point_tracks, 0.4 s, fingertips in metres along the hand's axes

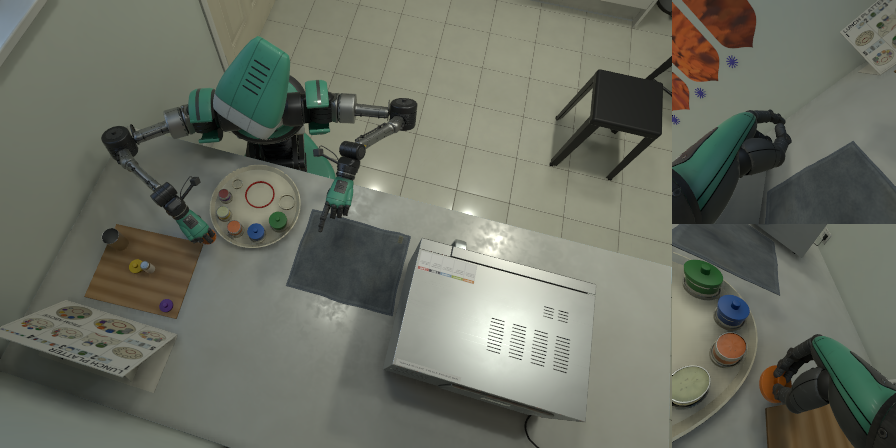R -449 36 1527, 0 37 93, 73 64 -26, 7, tips 15 36 124, 24 57 125, 6 58 125, -9 40 59, -21 39 53. L -17 -19 1386, -13 74 66, 26 -62 74, 0, tips 33 -78 95, 29 -110 121, 5 -40 64, -10 -38 59, -22 -38 54. Base. Camera 1522, 0 -36 -93
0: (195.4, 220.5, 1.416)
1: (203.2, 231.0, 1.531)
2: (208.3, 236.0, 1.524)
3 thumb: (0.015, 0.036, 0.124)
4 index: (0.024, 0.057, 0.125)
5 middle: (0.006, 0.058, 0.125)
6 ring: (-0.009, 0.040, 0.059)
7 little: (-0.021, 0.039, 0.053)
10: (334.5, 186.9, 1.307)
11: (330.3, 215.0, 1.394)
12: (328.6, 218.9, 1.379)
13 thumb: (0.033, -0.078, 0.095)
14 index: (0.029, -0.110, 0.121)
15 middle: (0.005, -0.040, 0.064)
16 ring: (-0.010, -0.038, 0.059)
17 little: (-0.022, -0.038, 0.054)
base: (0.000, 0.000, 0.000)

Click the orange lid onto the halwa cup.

0: (219.3, 208.3, 1.430)
1: (226.0, 220.2, 1.544)
2: (230.1, 223.6, 1.539)
3 thumb: (0.016, 0.051, 0.118)
4 index: (0.022, 0.049, 0.122)
5 middle: (0.006, 0.050, 0.121)
6 ring: (-0.010, 0.041, 0.057)
7 little: (-0.021, 0.040, 0.051)
10: (334.6, 186.9, 1.307)
11: (330.4, 215.1, 1.394)
12: (328.7, 218.9, 1.379)
15 middle: (0.005, -0.040, 0.063)
